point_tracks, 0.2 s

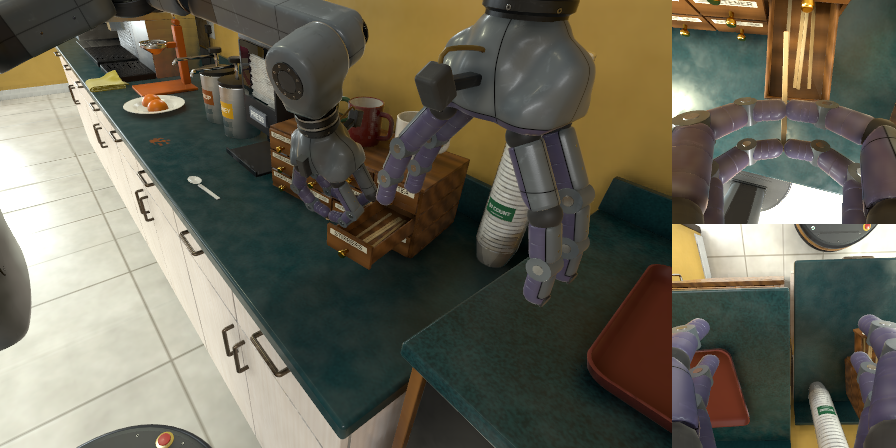R 124 -1 367, -4 81 58, -60 -48 64, 151, tips 22 -87 176, 22 87 176, -22 87 176, -22 -87 176. L 4 -24 669, 16 64 75, 78 39 -49, 0, tips 22 9 155, 22 -7 156, -22 -10 156, -22 10 156. Camera 531, 4 -82 -58
0: (500.8, 96.7, 0.298)
1: (550.3, 272.6, 0.313)
2: (401.0, 185.1, 0.422)
3: (0.022, -0.087, 0.176)
4: (0.022, 0.087, 0.176)
5: (-0.022, 0.087, 0.176)
6: (-0.022, -0.087, 0.176)
10: (325.6, 156.6, 0.579)
11: (342.0, 211.6, 0.664)
12: (333.1, 207.3, 0.674)
13: (0.022, 0.009, 0.155)
14: (0.022, -0.007, 0.156)
15: (-0.022, -0.010, 0.156)
16: (-0.022, 0.010, 0.156)

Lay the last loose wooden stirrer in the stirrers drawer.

0: (501.0, 96.5, 0.298)
1: (550.5, 272.6, 0.313)
2: (401.0, 185.0, 0.422)
10: (340.6, 165.9, 0.608)
11: (354.1, 219.1, 0.690)
12: (345.6, 214.7, 0.701)
13: (0.022, 0.008, 0.154)
14: (0.022, -0.005, 0.155)
15: (-0.022, -0.006, 0.154)
16: (-0.022, 0.006, 0.154)
